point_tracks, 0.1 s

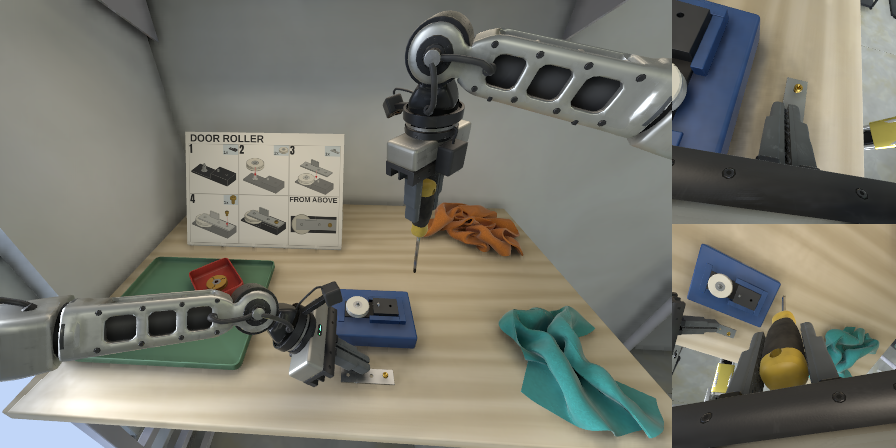R 133 -26 421, 11 76 64, 79 -46 41, 33. L 41 232 454, 76 55 34, -4 56 -82, 2. Base. Head -9 34. Camera 470, 0 -82 -57
0: (429.4, 130.3, 0.344)
1: (409.2, 213.7, 0.410)
2: (431.7, 198.8, 0.432)
10: (302.1, 332.2, 0.413)
11: (360.0, 368.8, 0.445)
12: (359.6, 355.7, 0.463)
base: (0.000, 0.000, 0.000)
head: (-0.164, 0.601)

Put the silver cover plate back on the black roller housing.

0: (429.4, 130.1, 0.344)
1: (411.4, 212.0, 0.412)
2: (429.7, 199.9, 0.429)
10: (301.9, 331.2, 0.412)
11: (360.0, 367.4, 0.444)
12: (359.6, 355.4, 0.461)
head: (-0.161, 0.601)
